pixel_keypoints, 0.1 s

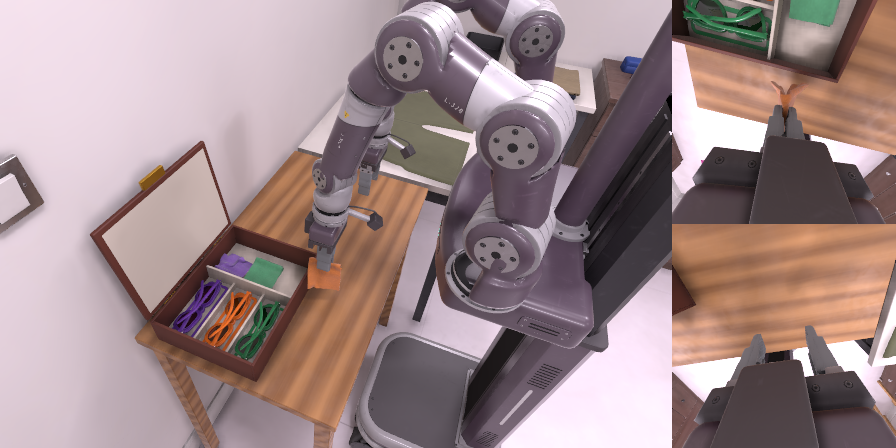R 84 -107 1052, -6 71 70, 37 -64 67, 59. L -23 81 865, -9 76 64, 33 -58 74, 7. Base. Camera 813, 5 -71 -70

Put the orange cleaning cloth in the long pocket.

R537378500 L484488495483547496476563490 B500500500
